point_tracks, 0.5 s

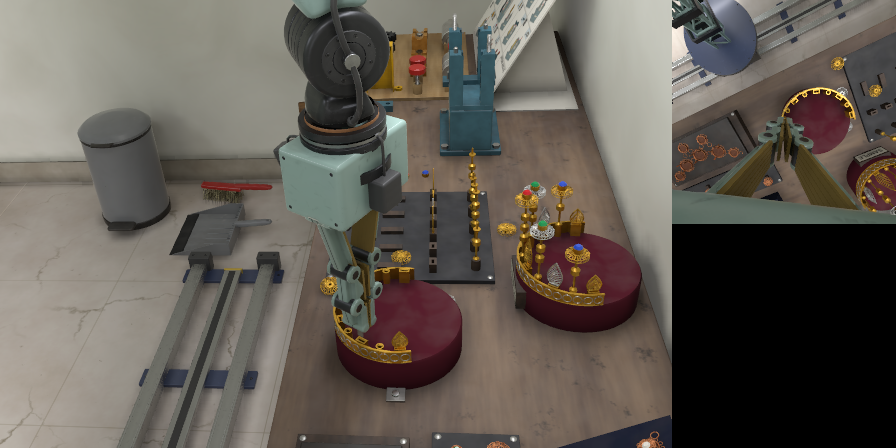R 27 103 926, 8 82 57, 63 -49 61, 0. Camera 730, -8 -82 -57
0: (350.5, 227.7, 0.858)
1: (352.3, 313.7, 0.920)
2: (362.7, 304.3, 0.933)

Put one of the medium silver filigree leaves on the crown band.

0: (352.6, 241.4, 0.869)
1: (354.5, 325.4, 0.931)
2: (364.4, 316.1, 0.944)
